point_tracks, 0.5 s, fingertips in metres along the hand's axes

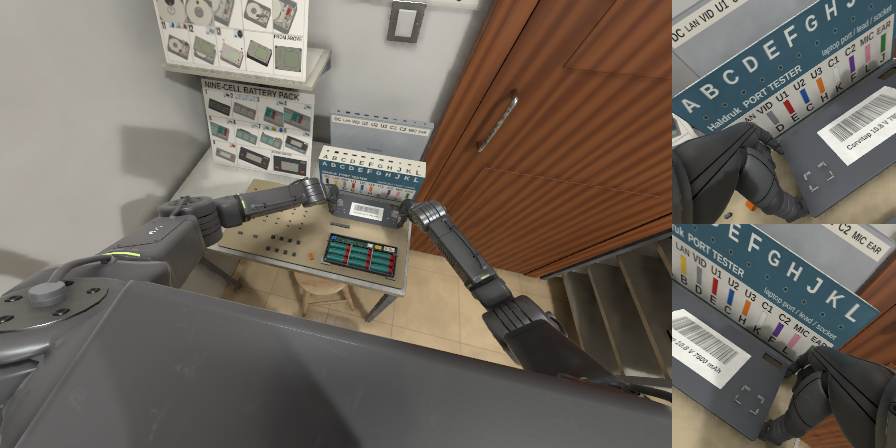R 224 -25 788, -18 46 87, 24 -84 49, 41, tips 12 3 105, 12 76 105, 5 37 63, -8 34 55, -18 33 50. L -3 -73 816, 18 53 83, -24 84 -49, 41, tips 12 -3 104, 12 -76 105, 5 -37 62, -8 -34 56, -18 -33 50. Base. Head 12 60. Camera 696, 0 -50 -87
0: (415.4, 196.9, 0.683)
1: (397.8, 223.3, 0.773)
2: (399.4, 209.0, 0.802)
3 thumb: (0.012, 0.003, 0.105)
4 index: (0.012, 0.076, 0.105)
5 middle: (0.005, 0.037, 0.063)
6 ring: (-0.008, 0.034, 0.055)
7 little: (-0.018, 0.033, 0.050)
10: (327.2, 180.1, 0.716)
11: (332.1, 209.6, 0.801)
12: (336.1, 196.3, 0.830)
13 thumb: (0.012, -0.003, 0.104)
14 index: (0.012, -0.076, 0.105)
15 middle: (0.005, -0.037, 0.062)
16 ring: (-0.008, -0.034, 0.056)
17 little: (-0.018, -0.033, 0.050)
base: (0.000, 0.000, 0.000)
head: (0.211, 1.046)

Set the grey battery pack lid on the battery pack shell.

0: (417.4, 198.6, 0.647)
1: (398.7, 225.8, 0.738)
2: (400.4, 210.7, 0.767)
3 thumb: (0.013, 0.003, 0.105)
4 index: (0.013, 0.076, 0.105)
5 middle: (0.005, 0.036, 0.062)
6 ring: (-0.008, 0.034, 0.056)
7 little: (-0.017, 0.033, 0.050)
10: (325.7, 181.1, 0.680)
11: (331.0, 211.9, 0.765)
12: (335.3, 198.0, 0.794)
13 thumb: (0.014, -0.003, 0.104)
14 index: (0.013, -0.076, 0.105)
